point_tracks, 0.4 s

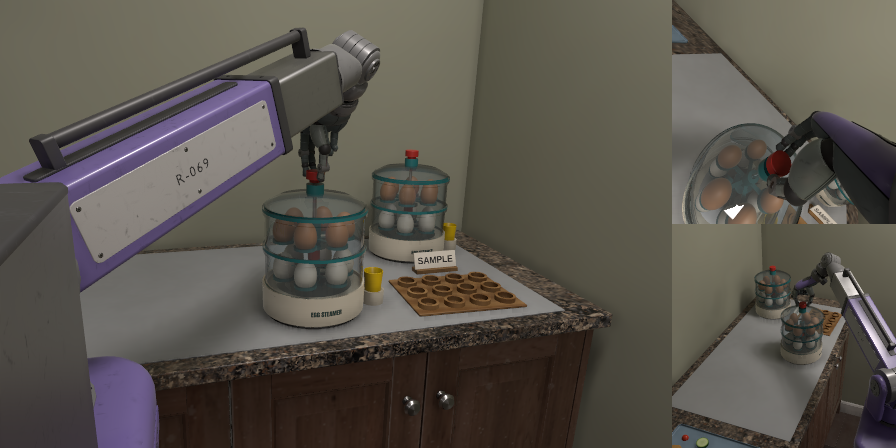R -40 -98 946, -3 96 27, -44 -26 86, 33, tips 14 21 122, 23 69 123, 6 69 122, -8 32 78, -18 32 70. Base. Camera 440, 3 -96 -27
0: (315.0, 105.0, 0.914)
1: (319.4, 173.1, 0.923)
2: (307.9, 168.4, 0.969)
3: (0.014, 0.021, 0.122)
4: (0.023, 0.069, 0.123)
5: (0.006, 0.069, 0.122)
6: (-0.008, 0.032, 0.078)
7: (-0.018, 0.032, 0.070)
base: (0.000, 0.000, 0.000)

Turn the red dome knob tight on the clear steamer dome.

0: (315.7, 105.4, 0.914)
1: (311.9, 172.3, 0.932)
2: (316.8, 169.8, 0.960)
3: (0.019, 0.056, 0.109)
4: (0.022, 0.053, 0.119)
5: (0.006, 0.056, 0.117)
6: (-0.008, 0.030, 0.073)
7: (-0.016, 0.031, 0.065)
